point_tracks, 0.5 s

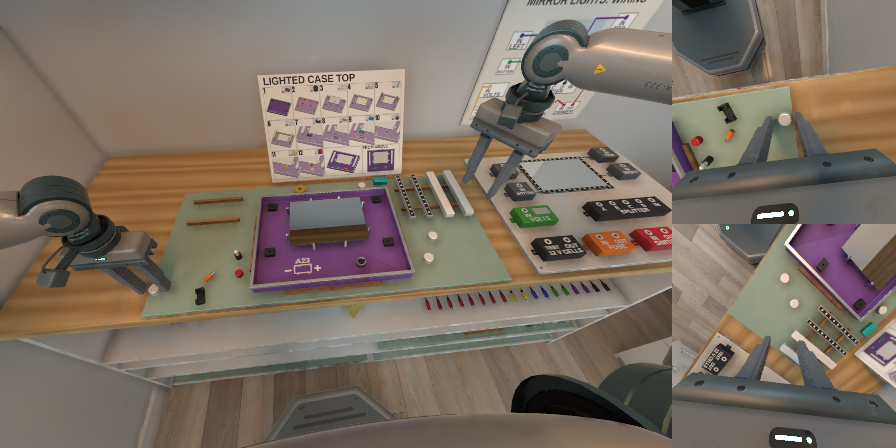R 321 -88 591, 0 63 78, -61 -61 50, 50. L -407 138 588, 1 63 77, -99 8 -6, 42. Base. Camera 574, 0 -63 -77
0: (505.9, 135.7, 0.498)
1: (493.2, 192.1, 0.574)
2: (465.6, 175.2, 0.609)
10: (117.1, 255.9, 0.495)
11: (137.3, 286.4, 0.586)
12: (166.0, 283.7, 0.590)
base: (0.000, 0.000, 0.000)

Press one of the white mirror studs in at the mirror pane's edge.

0: (506.0, 135.8, 0.498)
1: (493.2, 192.1, 0.574)
2: (465.6, 175.3, 0.608)
10: (119.7, 258.2, 0.501)
11: (138.8, 288.0, 0.592)
12: (167.4, 285.4, 0.596)
